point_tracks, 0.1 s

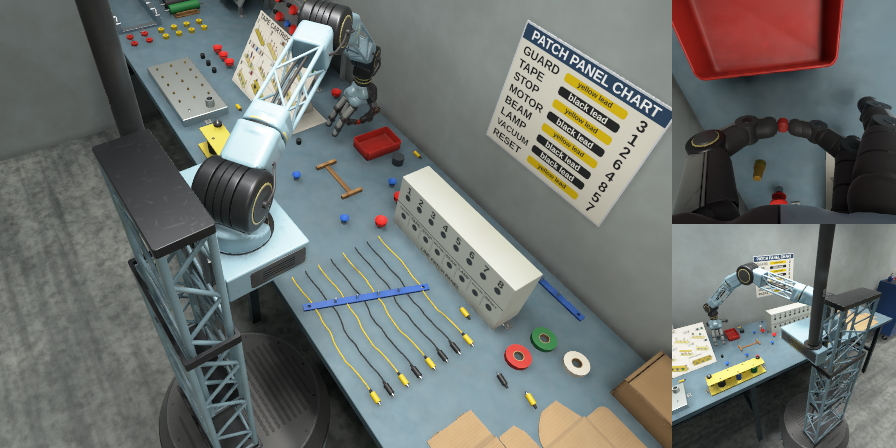R 81 -378 1902, -6 65 76, -93 24 -29, 11, tips 0 -20 157, 30 103 172, 0 15 160, -30 104 172. Base. Camera 1228, 6 -65 -76
0: (360.0, 94.6, 1.811)
1: (360.6, 120.9, 1.906)
2: (353.0, 122.5, 1.898)
3: (0.000, -0.020, 0.157)
4: (0.030, 0.103, 0.172)
5: (0.000, 0.015, 0.160)
6: (-0.030, 0.104, 0.172)
base: (0.000, 0.000, 0.000)

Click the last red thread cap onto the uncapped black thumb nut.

0: (361.6, 80.8, 1.769)
1: (360.7, 108.7, 1.862)
2: (355.7, 109.7, 1.856)
3: (0.000, -0.017, 0.157)
4: (0.030, 0.100, 0.174)
5: (0.000, 0.010, 0.158)
6: (-0.030, 0.101, 0.174)
